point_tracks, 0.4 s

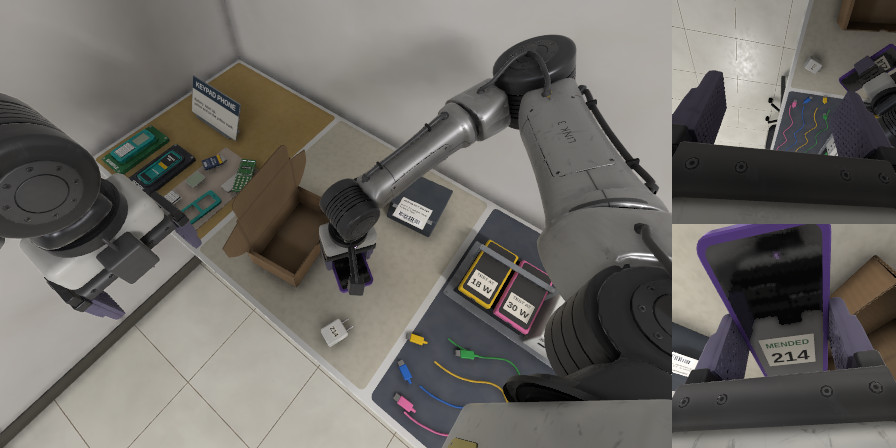R 21 62 664, 0 49 87, -95 26 -15, 70. L -208 46 361, 0 49 87, 62 -68 38, 94. Base. Head -52 61. Camera 734, 0 -49 -87
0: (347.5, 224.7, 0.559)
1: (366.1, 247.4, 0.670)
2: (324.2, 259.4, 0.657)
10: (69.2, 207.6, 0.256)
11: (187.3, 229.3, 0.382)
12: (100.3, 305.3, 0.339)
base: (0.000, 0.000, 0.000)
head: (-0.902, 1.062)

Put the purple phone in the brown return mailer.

0: (313.0, 196.9, 0.573)
1: (336.5, 231.8, 0.675)
2: (296.3, 226.7, 0.680)
10: (69.1, 207.4, 0.256)
11: (187.3, 229.2, 0.382)
12: (100.2, 305.1, 0.339)
head: (-0.904, 1.060)
